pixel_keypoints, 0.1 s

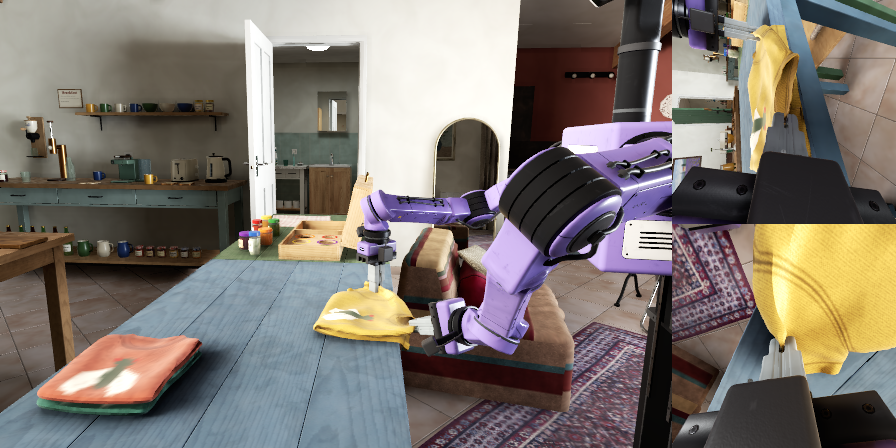R 105 164 1166, 0 98 19, -83 10 -55, 4. L 169 208 914, -48 19 86, 18 98 -11, 3. Base. Camera 1197, 0 -98 -19

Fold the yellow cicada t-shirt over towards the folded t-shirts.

R540517496543582497534586494 L620631494581643495578623495 B500500500
